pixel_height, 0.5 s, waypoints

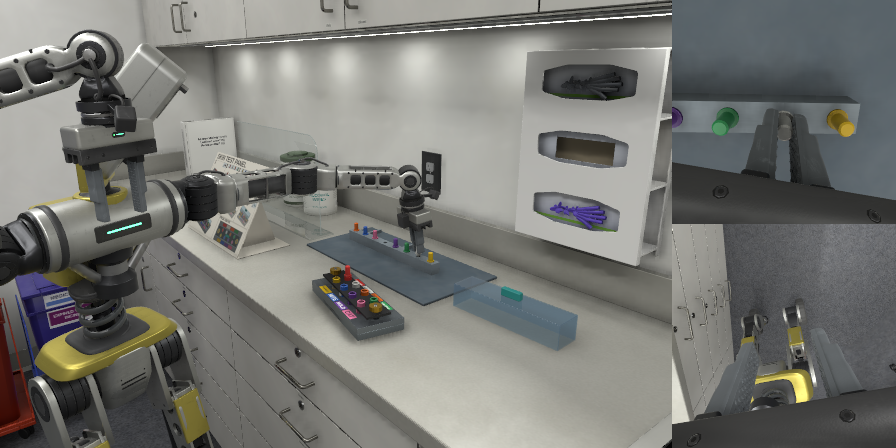R -314 204 740, 0 100 0, -63 0 -78, 47. L 213 544 1436, 14 99 6, 38 0 -92, 11. Base. Camera 610, -1 31 95, 100 4 0

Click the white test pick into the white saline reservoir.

R120207406500500500500 L410224144500500500489 B500500500
